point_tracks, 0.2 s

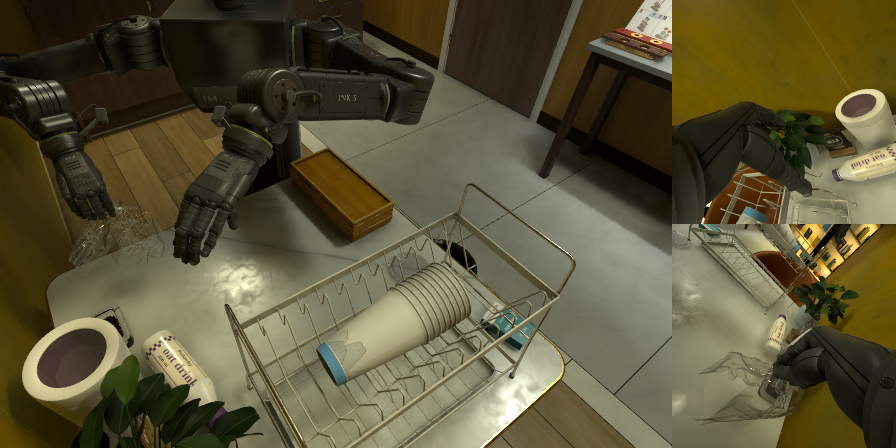R -417 -24 771, 0 70 71, 59 58 -57, 0, tips 13 37 104, 19 45 106, 3 40 106, -11 39 102, -23 39 92. L -168 17 562, -15 86 49, 48 -37 80, 81, tips 12 9 104, 17 -87 105, 3 -88 105, -11 -88 102, -23 -84 88. Base. Camera 1509, 0 -70 -71
0: (77.1, 156.4, 0.686)
1: (104.4, 207.0, 0.777)
2: (107.5, 213.2, 0.765)
3: (0.013, 0.037, 0.104)
4: (0.019, 0.045, 0.106)
5: (0.003, 0.040, 0.106)
6: (-0.011, 0.039, 0.102)
7: (-0.023, 0.039, 0.092)
10: (208.8, 150.2, 0.503)
11: (233.3, 221.6, 0.602)
12: (178.8, 251.5, 0.522)
13: (0.012, 0.009, 0.104)
14: (0.017, -0.087, 0.105)
15: (0.003, -0.088, 0.105)
16: (-0.011, -0.088, 0.102)
17: (-0.023, -0.084, 0.088)
base: (0.000, 0.000, 0.000)

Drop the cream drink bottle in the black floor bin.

0: (76.9, 156.5, 0.686)
1: (104.3, 207.1, 0.777)
2: (107.4, 213.2, 0.766)
3: (0.020, 0.077, 0.075)
4: (0.015, 0.018, 0.092)
5: (0.005, 0.027, 0.098)
10: (147.0, 174.8, 0.491)
11: (183.8, 243.0, 0.590)
12: (117.1, 275.8, 0.513)
13: (0.013, 0.009, 0.104)
17: (-0.024, -0.086, 0.086)
base: (0.000, 0.000, -0.001)
